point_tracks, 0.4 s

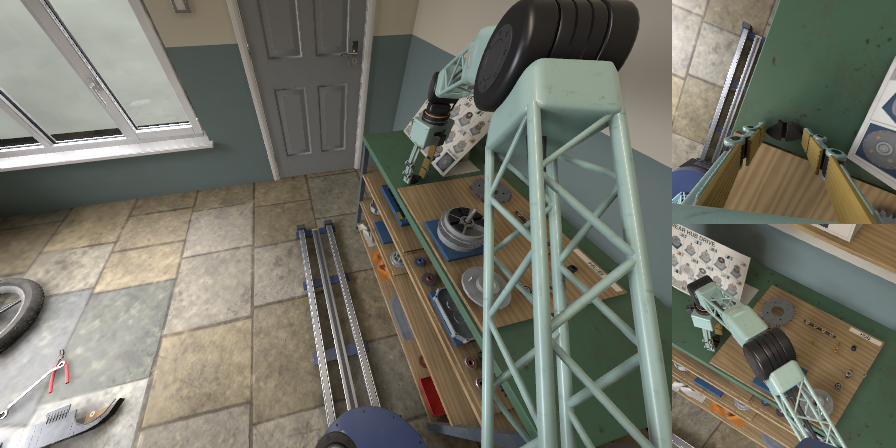R 344 -212 965, 0 64 77, 89 -35 29, 72. Camera 647, 0 -64 -77
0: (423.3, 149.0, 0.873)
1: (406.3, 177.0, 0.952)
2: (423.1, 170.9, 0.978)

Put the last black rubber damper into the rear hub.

0: (424.5, 145.5, 0.861)
1: (407.8, 174.0, 0.941)
2: (423.6, 168.3, 0.966)
